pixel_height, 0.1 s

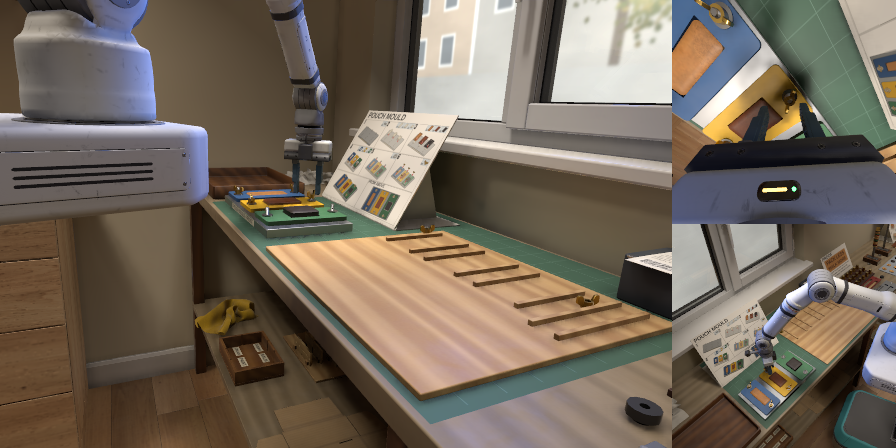R -63 202 1146, 0 100 0, 99 0 -14, 44. Base. Camera 270, 1 24 97, 100 -5 0

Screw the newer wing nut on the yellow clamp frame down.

R304188068500493500500 B500500500
